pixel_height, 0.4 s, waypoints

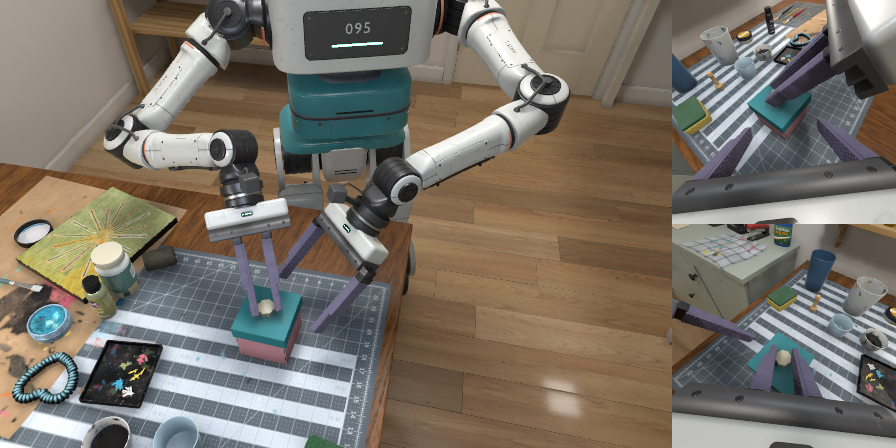R -118 664 452, 19 70 -68, -96 1 -26, 27. L -64 694 488, -61 70 -37, -51 1 86, 120. Base. Camera 767, 0 72 69, 100 1 0

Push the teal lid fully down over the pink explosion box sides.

R265306101500500500473 L320284083500500500500 B500500500
